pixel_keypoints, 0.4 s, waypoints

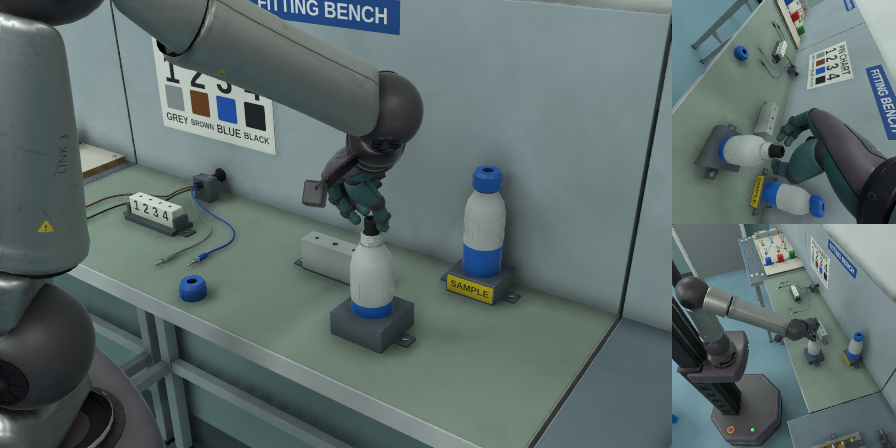R 44 -8 954, 37 65 66, -64 -35 69, 28, tips 15 25 124, 24 69 125, 6 69 125, -10 41 63, -21 39 58. Base. Camera 604, -3 -89 -45

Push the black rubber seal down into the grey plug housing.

R525348503544474502528467482t500512500i500488500m500488500r500499503l500500501
